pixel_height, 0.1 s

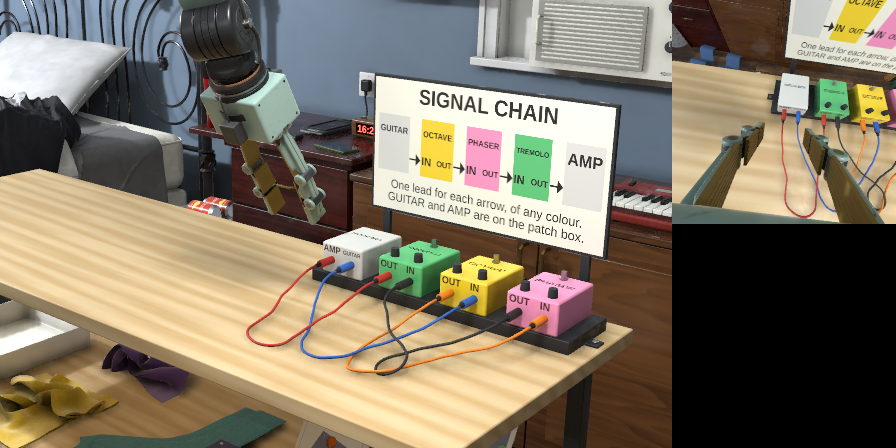R -66 466 1641, 31 88 36, 77 -1 -64, 77. Camera 640, 0 29 96, 100 -1 0

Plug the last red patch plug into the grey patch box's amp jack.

R282193194500499501533
